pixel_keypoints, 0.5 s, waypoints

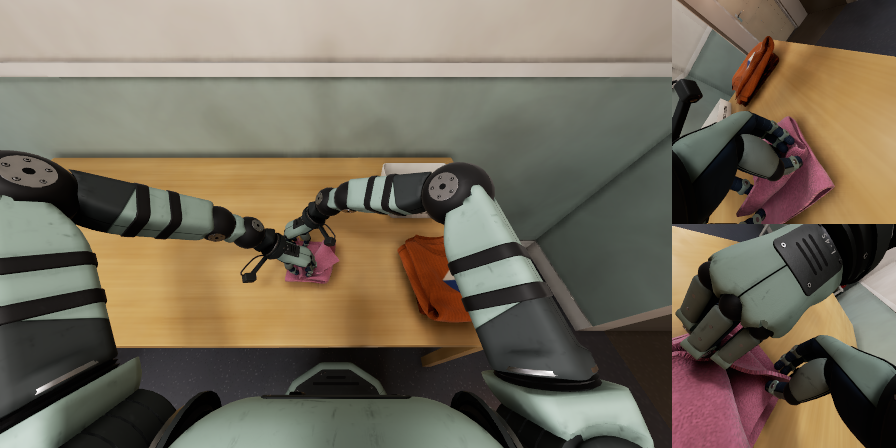R -112 65 679, 0 61 80, -100 3 -3, 18, tips 12 25 104, 17 55 105, 3 56 106, -11 53 103. L -96 134 625, 0 61 79, -100 2 -2, 16, tips 12 -25 104, 18 -55 106, 4 -53 105, -11 -51 102. Base. Head 0 52. Camera 617, 0 -61 -79

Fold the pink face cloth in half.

R455494503469530502453531502t500496501i501502500m500502500r501504499 L457537505456570504472570505t500502500i499500499m499494501r500495500 B500500500
